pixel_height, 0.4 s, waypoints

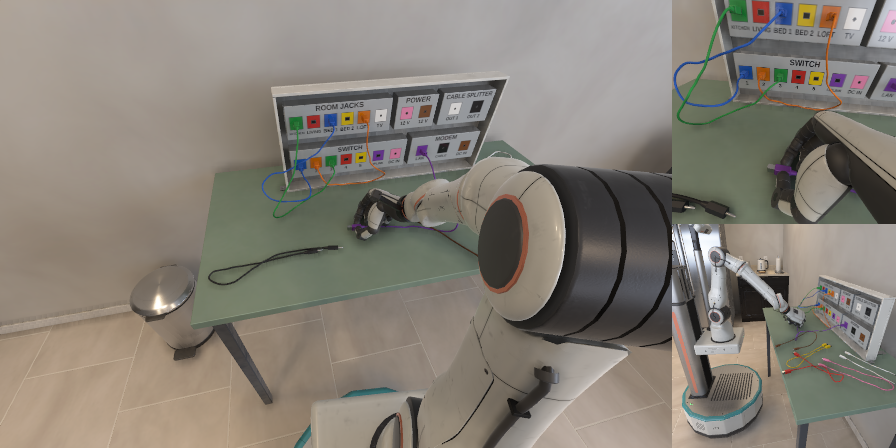R 60 583 577, -50 86 0, 0 0 100, 0, tips 23 50 154, 26 79 157, 9 62 98, -14 57 87, -30 57 78. Base. Camera 583, 0 70 72, 100 0 0

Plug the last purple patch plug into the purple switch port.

R355224014t505527486i506475483m500500494r500502494l500502495 B500500500
